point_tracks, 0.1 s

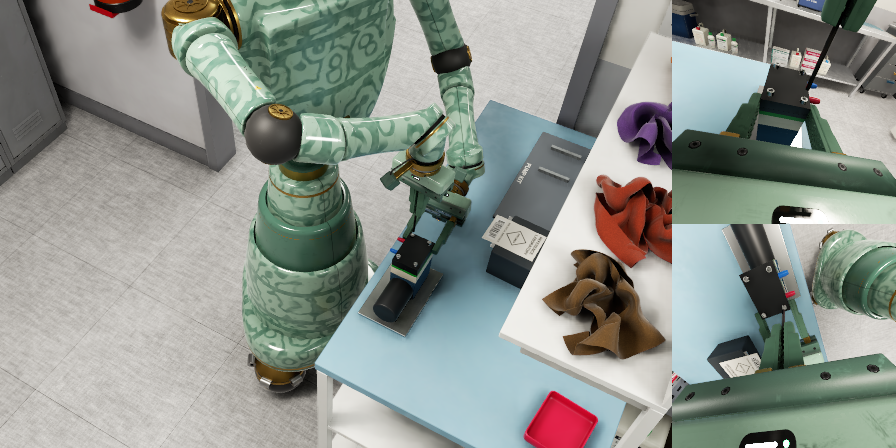R 159 -32 1442, -1 64 77, -78 -48 39, 3. L 175 35 1517, -49 81 -33, -87 -39 31, 56. Base. Camera 1296, 1 -63 -77
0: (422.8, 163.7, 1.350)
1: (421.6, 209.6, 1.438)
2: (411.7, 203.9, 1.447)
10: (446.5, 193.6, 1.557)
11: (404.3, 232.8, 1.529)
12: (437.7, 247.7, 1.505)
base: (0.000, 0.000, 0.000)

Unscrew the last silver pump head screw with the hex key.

0: (423.7, 164.5, 1.348)
1: (419.5, 210.8, 1.435)
2: (415.0, 203.5, 1.447)
10: (446.6, 193.4, 1.557)
11: (406.7, 233.6, 1.527)
12: (435.7, 246.4, 1.507)
